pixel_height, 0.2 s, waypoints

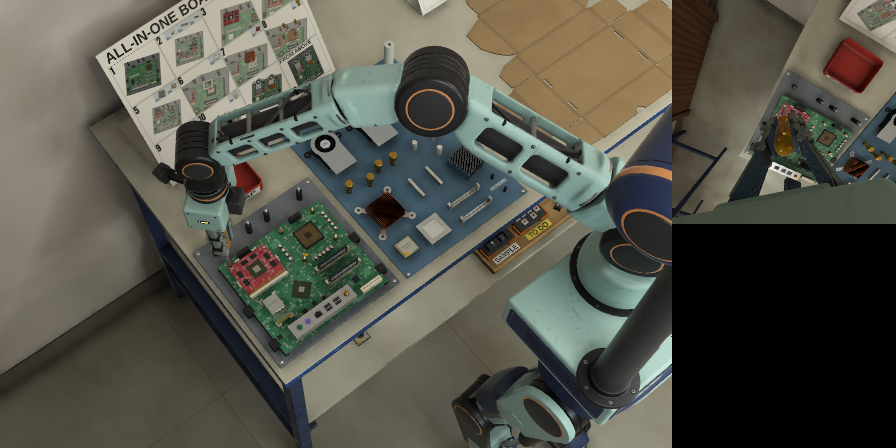R -217 1375 696, -1 100 0, 15 0 99, 18. Base. Camera 1521, -2 88 47, 100 2 0

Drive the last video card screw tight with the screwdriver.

R222239145500499500482 B500500500
